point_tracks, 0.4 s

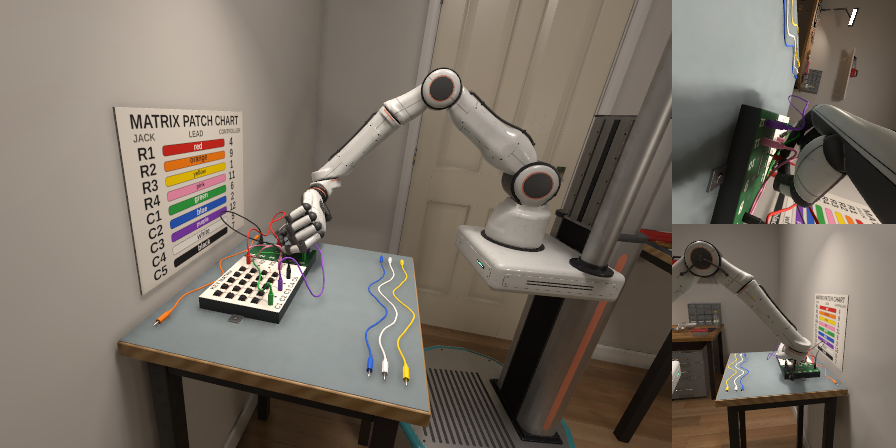R -154 63 816, -78 56 -28, 52 33 -79, 0, tips 23 53 155, 27 77 158, 9 64 88, -15 61 79, -32 60 72. Base. Camera 413, 9 -94 -34
0: (313.3, 221.5, 0.850)
1: (275.9, 245.2, 0.824)
2: (278.7, 248.1, 0.808)
3: (0.023, 0.053, 0.155)
4: (0.027, 0.077, 0.158)
5: (0.009, 0.064, 0.088)
6: (-0.015, 0.061, 0.079)
7: (-0.032, 0.060, 0.072)
base: (0.000, 0.000, 0.000)

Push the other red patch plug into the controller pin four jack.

0: (315.6, 222.0, 0.859)
1: (278.8, 245.5, 0.833)
2: (281.7, 248.4, 0.817)
3: (0.027, 0.076, 0.142)
4: (0.031, 0.054, 0.142)
6: (-0.015, 0.062, 0.078)
7: (-0.031, 0.060, 0.071)
